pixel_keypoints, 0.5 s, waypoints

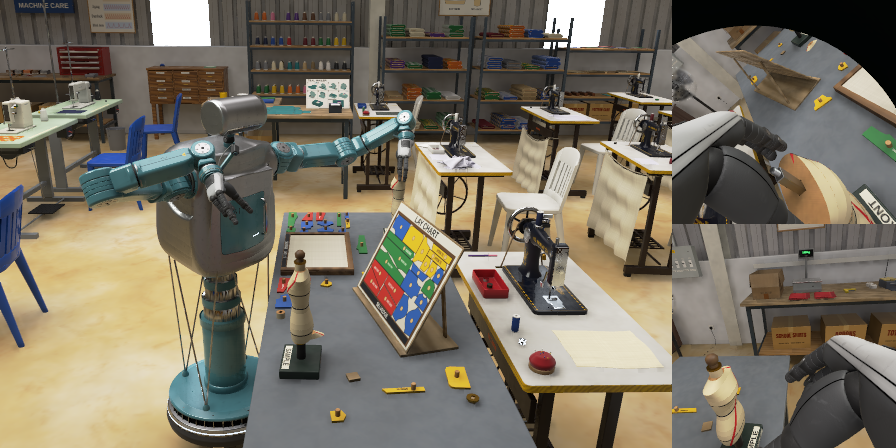R -248 -24 1564, 68 73 7, -22 29 -93, 63, tips 15 -6 125, 15 100 126, 6 44 74. L 254 -193 2332, -6 94 33, 0 -33 95, 96, tips 15 10 124, 24 -103 125, 6 -104 125. Base. Camera 854, 1 -94 -33

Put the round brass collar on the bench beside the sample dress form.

R374435500t500500500i500500500m500500499 L571353471565396468575404476t500486501i500512500m500513500
